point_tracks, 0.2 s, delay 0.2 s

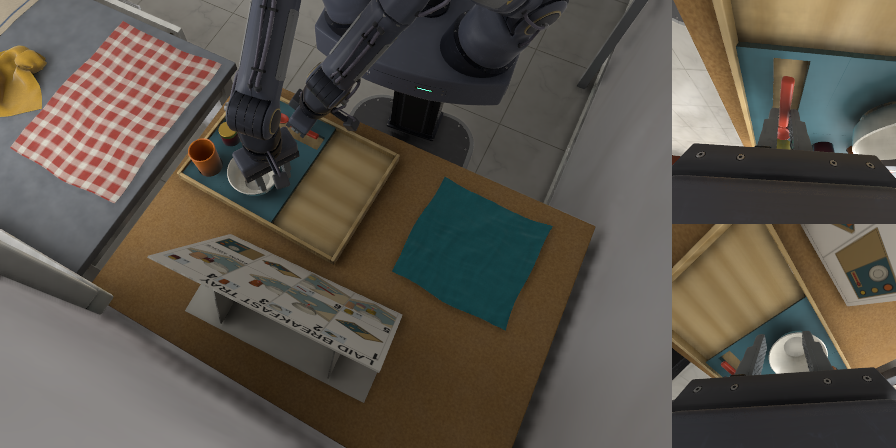R -126 -93 978, 3 37 93, -86 48 -17, 45. L -85 -232 1124, -32 15 94, -52 80 -30, 13. Base. Camera 1792, -3 -37 -93
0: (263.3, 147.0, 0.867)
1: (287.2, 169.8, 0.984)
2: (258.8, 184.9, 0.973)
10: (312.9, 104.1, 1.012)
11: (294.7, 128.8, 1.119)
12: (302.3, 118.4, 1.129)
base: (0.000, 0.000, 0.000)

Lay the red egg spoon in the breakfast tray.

0: (263.3, 147.0, 0.867)
1: (287.2, 169.8, 0.984)
2: (258.7, 184.9, 0.973)
10: (312.1, 107.7, 1.023)
11: (295.3, 130.4, 1.132)
12: (300.5, 123.1, 1.139)
